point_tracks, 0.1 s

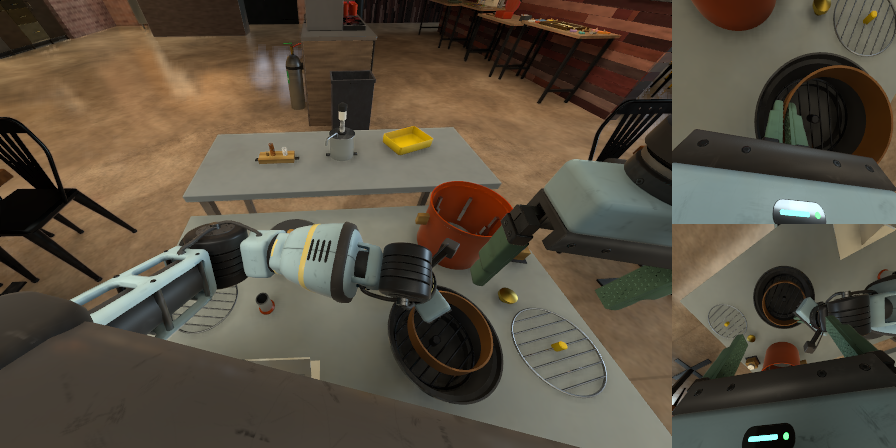R 209 59 223, 0 66 76, -98 -16 14, 110. L 196 157 485, 46 42 78, 39 69 -61, 5. Base. Head 12 49. Camera 627, 0 -66 -75
0: (689.9, 189.2, 0.132)
1: (620.6, 295.2, 0.214)
2: (475.7, 270.0, 0.231)
10: (415.4, 284.0, 0.391)
11: (429.4, 300.8, 0.477)
12: (421.9, 290.3, 0.492)
base: (0.000, 0.000, 0.000)
head: (0.209, 0.855)

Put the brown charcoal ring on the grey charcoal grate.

0: (689.9, 188.9, 0.132)
1: (620.7, 295.2, 0.214)
2: (475.7, 269.9, 0.231)
10: (411.2, 291.3, 0.408)
11: (425.4, 304.9, 0.495)
12: (419.7, 296.8, 0.507)
